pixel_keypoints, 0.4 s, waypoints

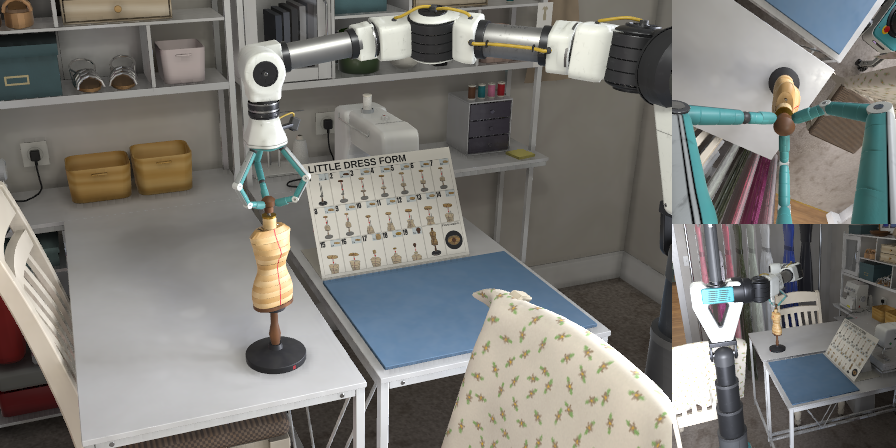R -133 -18 1603, 1 92 39, 33 37 -87, 23, tips 0 -17 167, 16 9 166, -16 9 167. Base. Camera 1698, -1 -92 -39

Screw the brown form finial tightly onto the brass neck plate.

R430399499438482494428488505t500505497i493499498m507496496 B500500500
